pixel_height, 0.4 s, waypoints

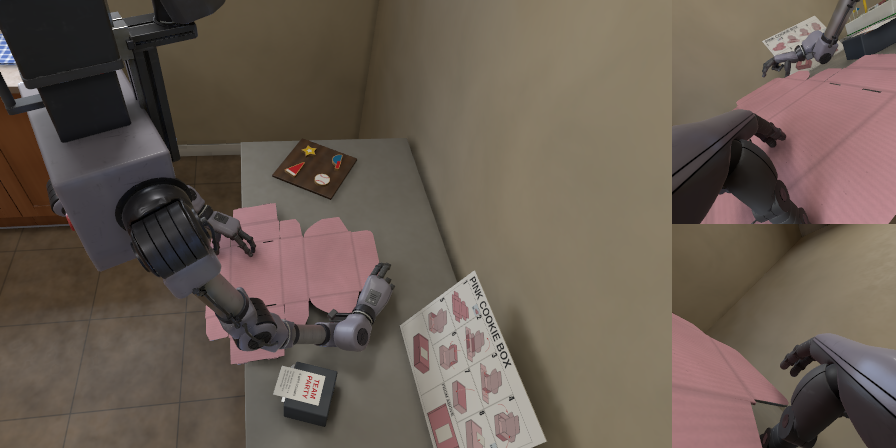R 224 1181 788, 38 63 68, 26 -78 57, 83, tips 15 -2 125, 25 96 126, 5 96 125, -11 40 66, -27 38 59. L -220 1243 919, 25 95 -21, -95 28 13, 96, tips 15 13 123, 26 -105 124, 5 -107 125, -11 -40 66, -27 -38 60. Base. Camera 1252, 6 76 65, 100 -8 0

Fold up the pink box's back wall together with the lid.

R379275069500499500499t500500500i500500500m500500500r500500500l500500500 L234251009499500507492t498495502i500500500m500501500r500501500l500500501 B500500500
